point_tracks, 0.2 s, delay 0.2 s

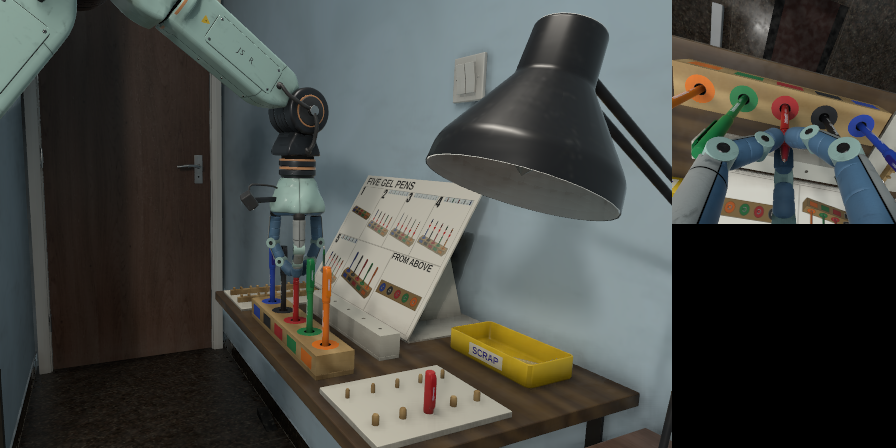R -66 72 835, -2 99 13, -17 -13 98, 4, tips 0 -9 146, 9 5 146, -10 5 146. Base. Camera 309, 2 -99 -13
0: (296.1, 194.1, 0.819)
1: (295.8, 268.4, 0.823)
2: (294.4, 265.2, 0.847)
3: (0.000, -0.009, 0.146)
4: (0.009, 0.005, 0.146)
5: (-0.010, 0.005, 0.146)
base: (0.000, 0.000, 0.000)

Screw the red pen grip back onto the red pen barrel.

0: (297.1, 194.1, 0.819)
1: (291.3, 267.7, 0.827)
2: (299.5, 265.9, 0.843)
3: (0.000, 0.001, 0.141)
4: (-0.004, -0.002, 0.138)
5: (0.003, -0.003, 0.138)
